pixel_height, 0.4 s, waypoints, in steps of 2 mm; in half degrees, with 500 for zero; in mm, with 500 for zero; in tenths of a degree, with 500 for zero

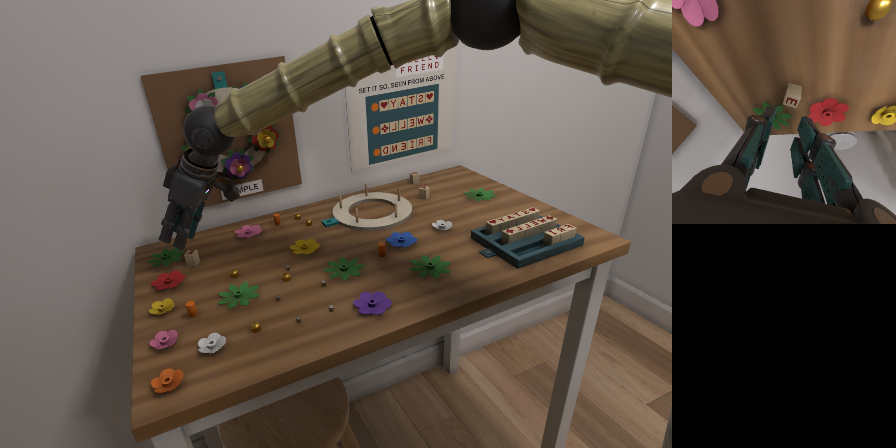R -351 378 742, -49 87 7, -14 0 -99, 31. Base. Camera 1235, -4 46 89, 100 9 0

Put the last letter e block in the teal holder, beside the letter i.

R183244412500502500500 B500500500
